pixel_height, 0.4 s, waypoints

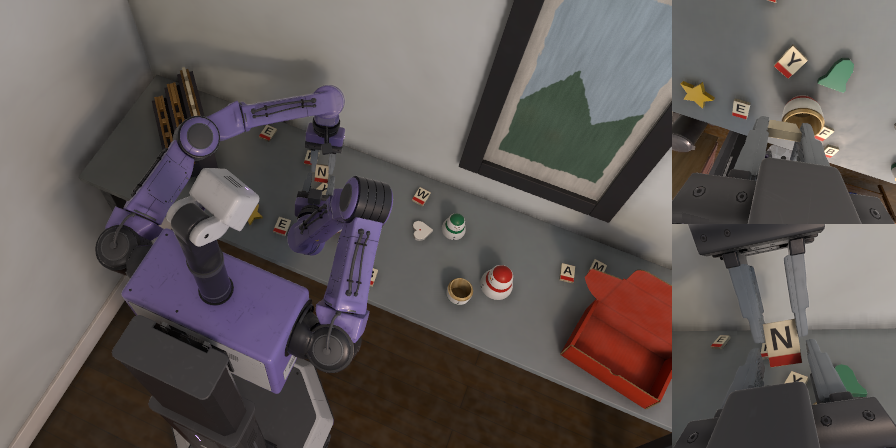R -13 1463 924, 16 24 96, 99 0 -16, 50. L -8 1437 953, -6 96 -27, 99 1 -17, 35. Base. Camera 1595, 2 88 48, 100 -2 0

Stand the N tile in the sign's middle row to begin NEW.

R319182134499500500500 L321162169500501500490 B500500500
